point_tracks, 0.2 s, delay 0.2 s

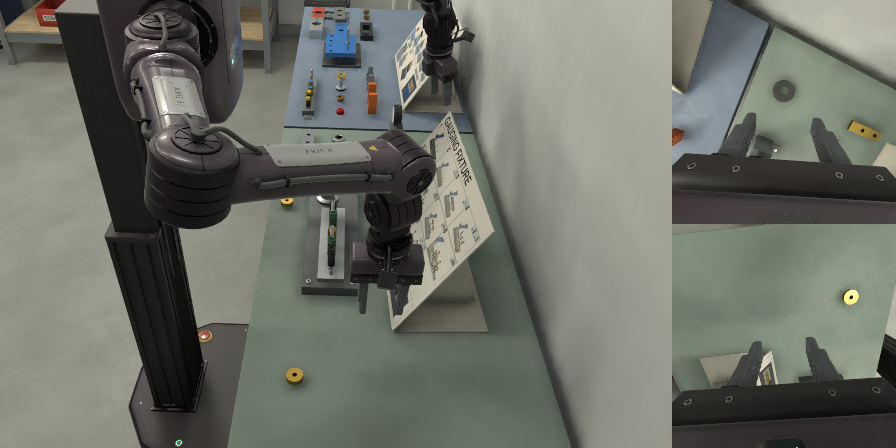R 75 135 956, -3 77 64, -100 -3 -1, 50. L 286 -352 1579, 14 73 67, 33 61 -72, 64. Base. Camera 1754, 3 -77 -64
0: (386.6, 250.8, 0.880)
1: (401.1, 305.2, 0.956)
2: (359.1, 303.8, 0.956)
10: (438.9, 53.5, 1.499)
11: (446.8, 101.0, 1.549)
12: (432.8, 87.4, 1.610)
base: (0.000, 0.000, 0.000)

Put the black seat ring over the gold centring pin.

0: (383.4, 249.9, 0.878)
1: (398.5, 304.5, 0.955)
2: (356.4, 303.2, 0.954)
10: (437.3, 52.4, 1.497)
11: (445.4, 100.0, 1.547)
12: (431.4, 86.4, 1.608)
base: (0.027, 0.006, 0.000)
